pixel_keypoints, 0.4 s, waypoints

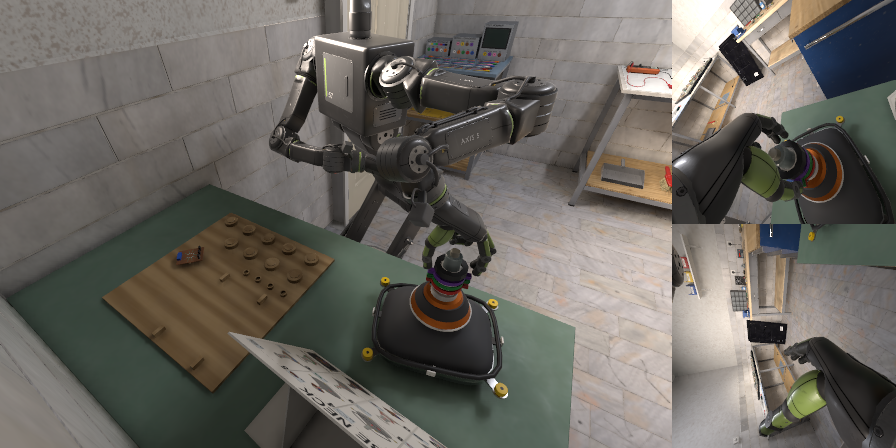R 216 -205 903, 84 -54 9, 54 83 -12, 96, tips 15 -12 123, 21 106 124, 4 106 125, -13 107 122, -28 104 102. L 208 72 560, 3 78 62, -99 -5 11, 67, tips 15 -6 124, 24 -88 126, 6 -88 125, -10 -40 66, -21 -39 59. Base. Camera 650, -3 -78 -62

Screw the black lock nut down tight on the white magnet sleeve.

R539425500562369500585417500t500500500 L630478498594566478635553521t500500500i500499500m500500500r500500500l500500500 B500500500
